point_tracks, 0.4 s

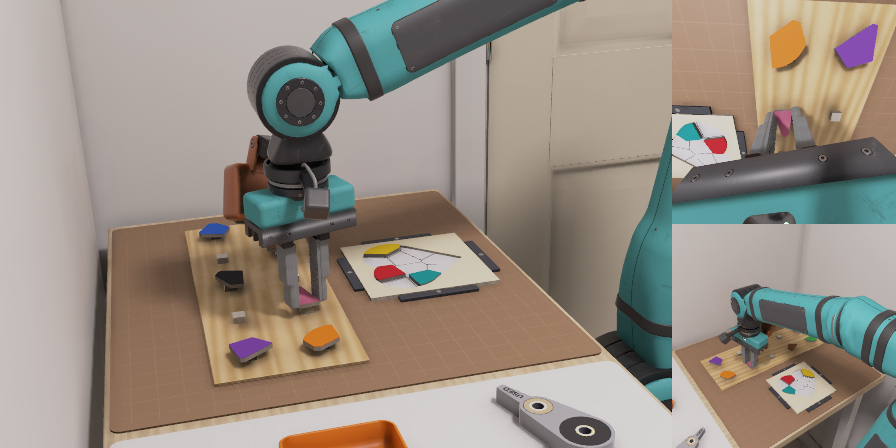R -34 75 994, 5 93 37, -88 21 -42, 23. Camera 457, -5 -93 -36
0: (297.7, 187.9, 0.950)
1: (321.6, 286.3, 1.003)
2: (286.9, 295.7, 0.985)

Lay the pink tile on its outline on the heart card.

0: (332.0, 153.3, 0.979)
1: (351.4, 250.2, 1.033)
2: (322.8, 259.8, 1.012)
